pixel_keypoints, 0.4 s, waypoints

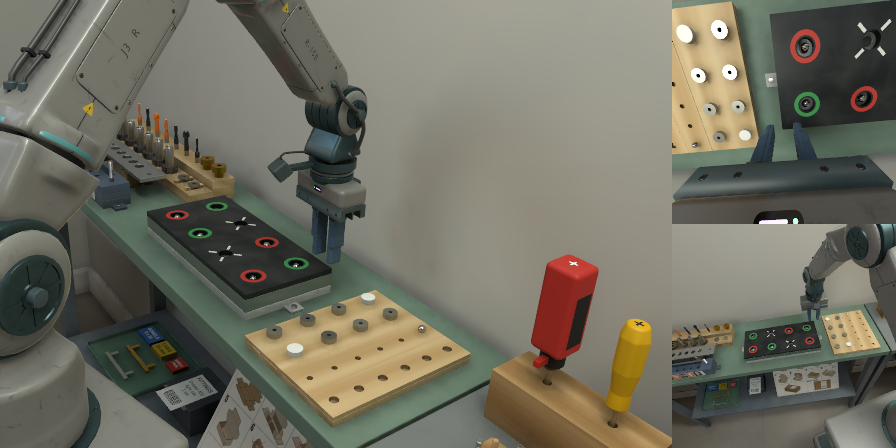R -15 40 1052, -7 91 42, -60 -37 71, 26. Base. Camera 552, 6 -91 -42

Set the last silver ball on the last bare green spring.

R585481408586608411564586414 B500500500
